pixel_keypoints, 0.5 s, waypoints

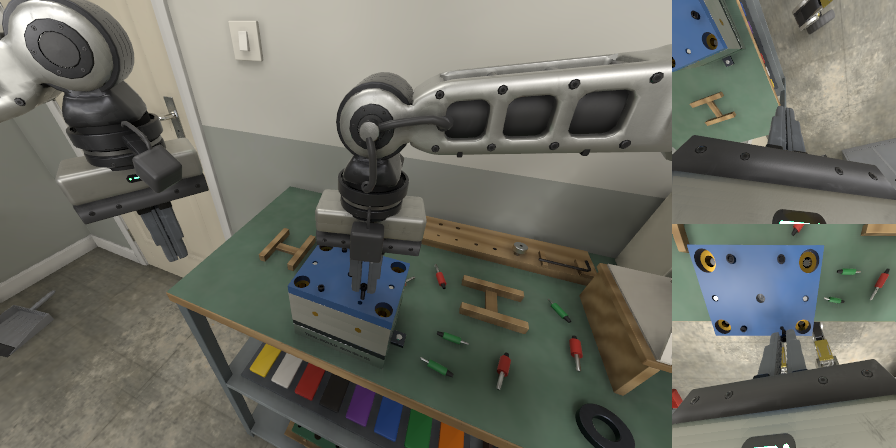R 37 75 360, 0 80 59, 99 10 -14, 9. L -198 29 336, 0 80 60, -82 34 -45, 0. Base. Head 11 36. Camera 445, 0 -80 -59

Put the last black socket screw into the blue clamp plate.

R531473508517585504532587508 L295396499328540496350529503 B500500500 E499500
